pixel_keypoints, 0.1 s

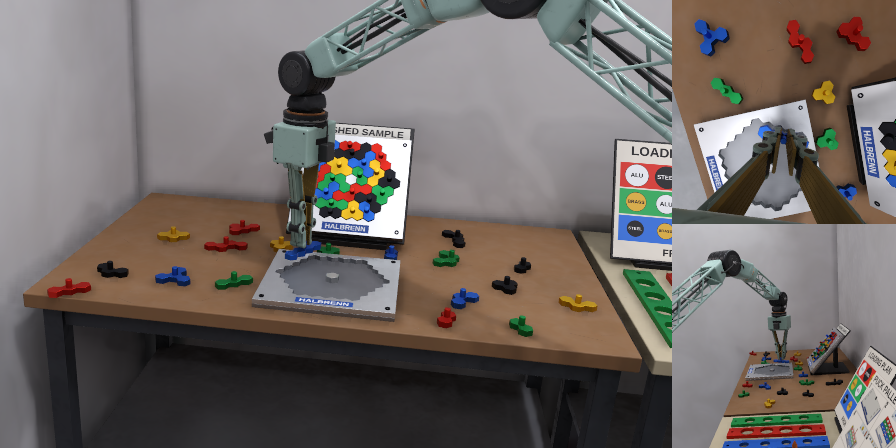R -73 23 1498, -5 94 34, 46 -28 84, 11. Base. Camera 609, 5 -94 -34

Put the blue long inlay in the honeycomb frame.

R467437501462521504467516498 B500500500
